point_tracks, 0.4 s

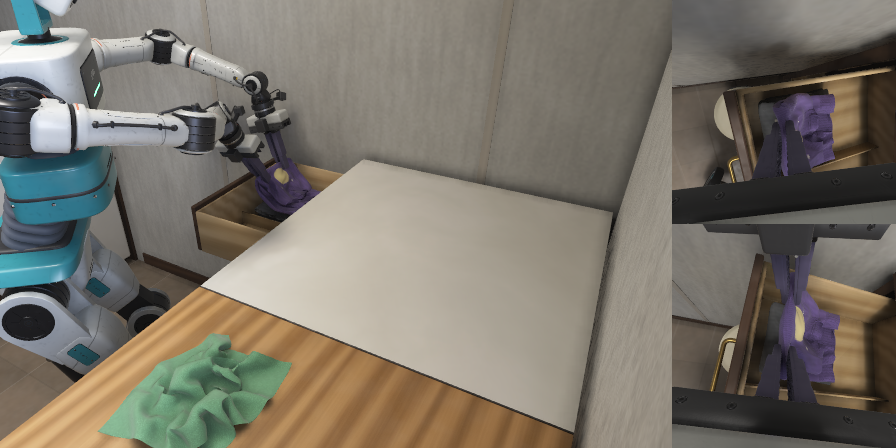R -215 -139 1495, 37 55 75, 86 10 -50, 10. L -167 -186 1569, 27 88 39, 84 -1 -55, 8. Base. Camera 1417, -1 -86 -51
0: (242.5, 150.0, 1.405)
1: (259.1, 176.2, 1.502)
2: (266.9, 176.8, 1.488)
10: (269.6, 127.3, 1.522)
11: (285.3, 163.5, 1.561)
12: (278.4, 164.1, 1.576)
base: (0.000, 0.000, 0.000)

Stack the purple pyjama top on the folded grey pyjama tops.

0: (242.2, 151.7, 1.407)
1: (259.2, 177.6, 1.504)
2: (266.0, 178.2, 1.491)
10: (269.2, 128.6, 1.524)
11: (284.4, 164.8, 1.565)
12: (278.1, 165.3, 1.579)
